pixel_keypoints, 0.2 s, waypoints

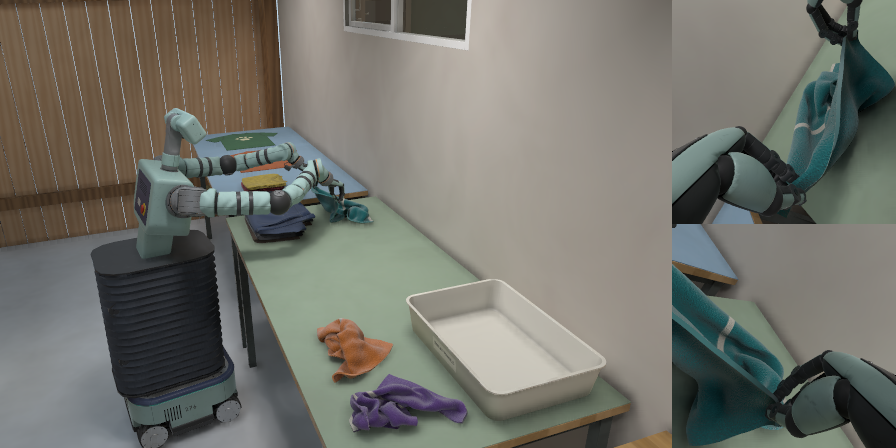R 8 -103 2398, 11 90 43, 81 -33 48, 0, tips 15 37 103, 18 50 104, 3 38 105. L -107 -175 2578, 12 90 43, -99 11 3, 1, tips 13 -30 105, 18 -43 106, 3 -44 105. Base. Camera 939, -3 -92 -38

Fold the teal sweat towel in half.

R497413494498453494502451494t502524486i499487494m502489493 L472395495475432495476432495t504466482i497523487m501509495 B500500500
